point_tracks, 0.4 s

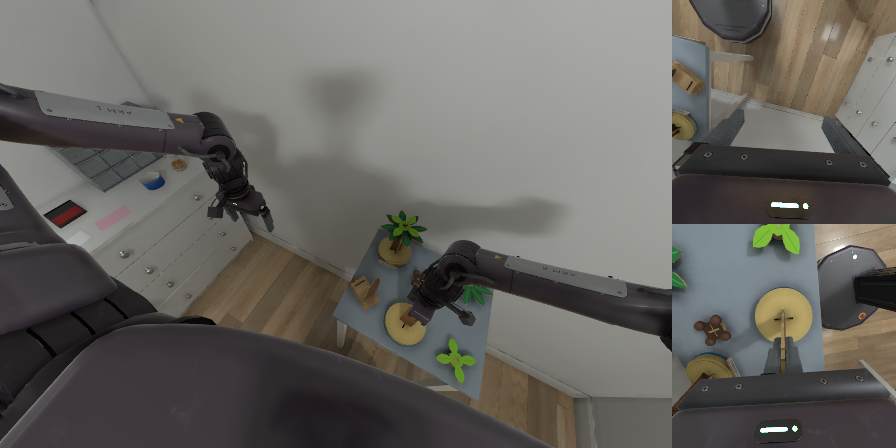R 237 258 662, 0 60 80, -58 65 -49, 4. L -247 -5 662, 0 60 80, -95 -26 20, 110. Base. Camera 844, 0 -60 -80
0: (428.6, 296.5, 0.566)
1: (416.8, 306.9, 0.668)
2: (413.5, 313.7, 0.656)
10: (237.1, 192.2, 0.566)
11: (232.5, 215.7, 0.675)
12: (270.9, 226.8, 0.649)
base: (0.000, 0.000, 0.000)

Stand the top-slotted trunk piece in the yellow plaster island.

0: (427.8, 297.4, 0.572)
1: (418.1, 303.5, 0.681)
2: (410.8, 318.7, 0.655)
10: (237.1, 192.3, 0.566)
11: (232.5, 215.6, 0.675)
12: (271.0, 226.8, 0.650)
